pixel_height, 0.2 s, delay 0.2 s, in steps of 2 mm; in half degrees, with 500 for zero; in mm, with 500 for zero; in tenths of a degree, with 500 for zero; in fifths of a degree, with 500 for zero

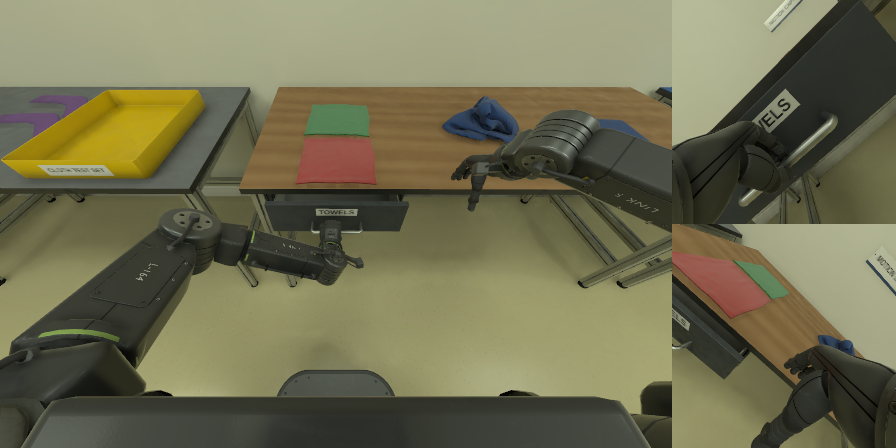R 290 354 374, 0 100 0, 0 0 100, 81, tips 13 -10 103, 18 89 104, 3 90 105, -11 90 102, -24 88 86. L -2 590 425, 0 87 50, -1 50 -86, 0, tips 13 -37 103, 18 -48 105, 3 -47 104, -10 -51 102, -23 -52 92. Base. Head 0 52. Camera 1269, 0 79 62, 100 0 0

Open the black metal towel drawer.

R463190458500500500500 L335236341500500500500t504474485i498513494m500506497r501503499l500503499 B500500500 E500500
